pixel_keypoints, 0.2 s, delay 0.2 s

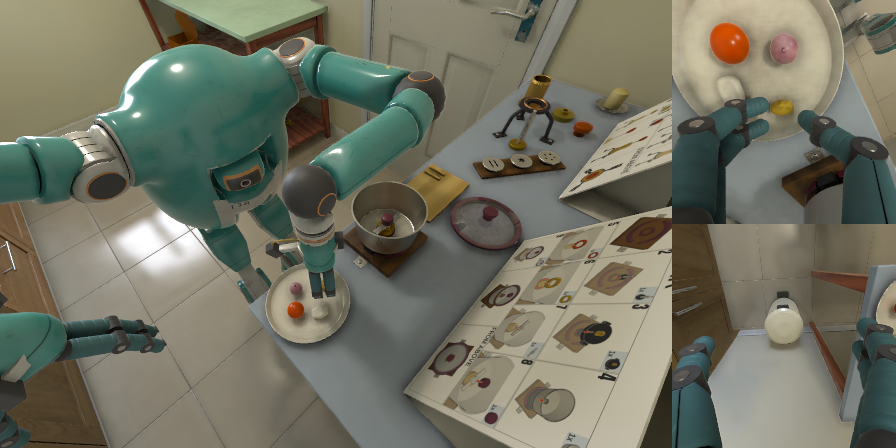R -283 183 343, 5 61 79, 72 -57 40, 126, tips 0 -75 146, 12 74 147, -12 74 147. L -25 103 579, 4 62 79, -10 -78 62, 26, tips 0 22 145, 12 -22 146, -12 -21 146. Base. Camera 1422, -5 -62 -79

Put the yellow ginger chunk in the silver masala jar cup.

R154695500 L483533529486566526490601522t500501501i500501501m500500501 B500500500
